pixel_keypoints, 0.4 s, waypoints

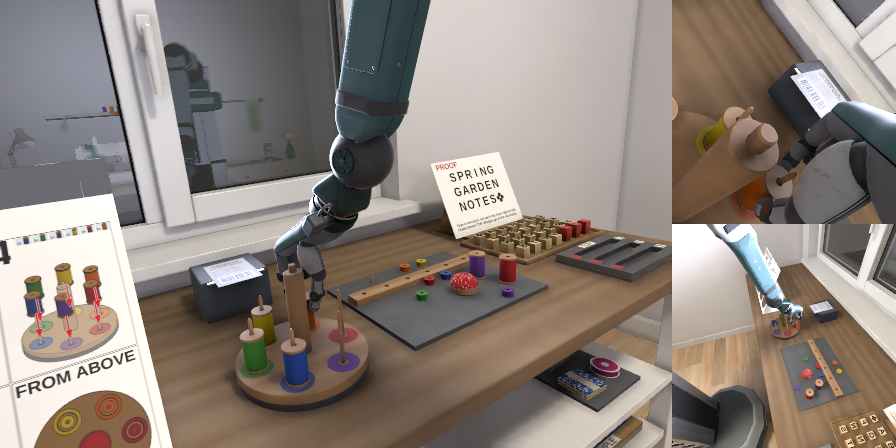R -47 111 586, 9 96 26, -76 -10 64, 13, tips 15 27 124, 15 67 125, 6 44 63. Base. Camera 323, -9 -96 -26

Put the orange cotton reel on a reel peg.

R458494500476614497459605502t500497500i500504500m500500500 B500500500
